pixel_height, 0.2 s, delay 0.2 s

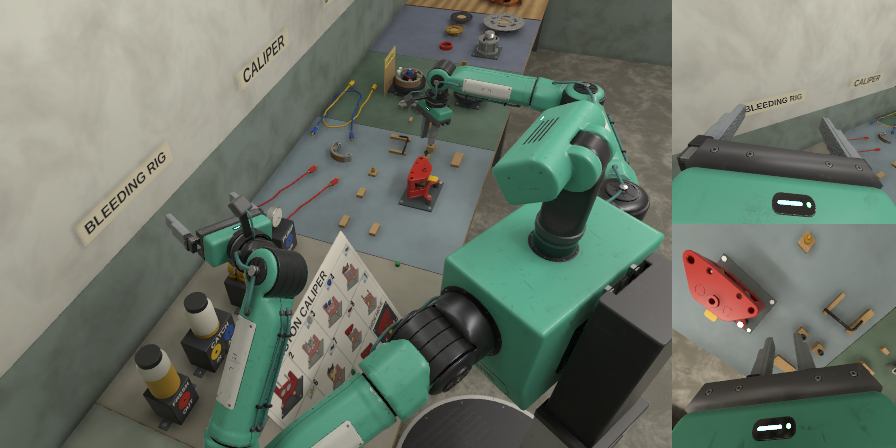R 229 968 1323, -13 99 -3, -48 -4 87, 28. L -258 600 641, -66 7 75, 74 22 64, 110. Base. Camera 1099, -4 71 70, 100 6 0

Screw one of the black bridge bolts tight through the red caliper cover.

R428134116508397491500 L204210499500500500500 B500500500
